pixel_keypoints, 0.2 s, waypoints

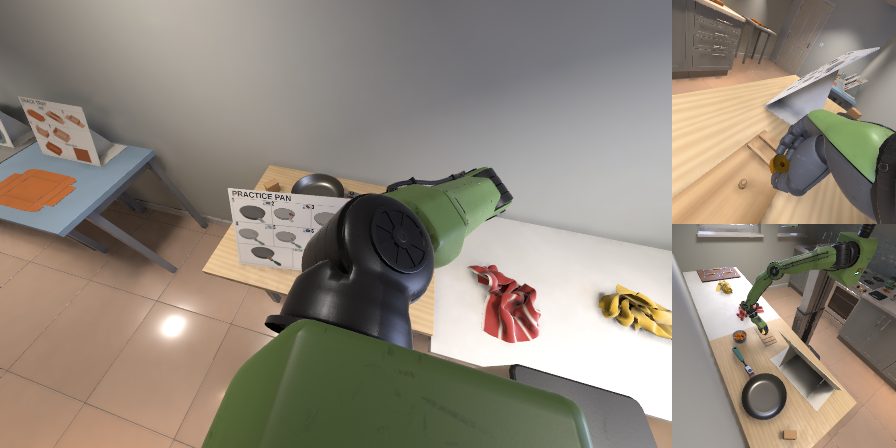R 245 83 835, -10 64 76, -99 -6 -8, 25, tips 15 28 124, 24 68 125, 7 68 125, -10 43 56. Base. Head -74 56. Camera 804, 0 -56 -83

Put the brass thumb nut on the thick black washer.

R572494514565525513556524514t501512497i499493499m500493498r500500500 B500500500
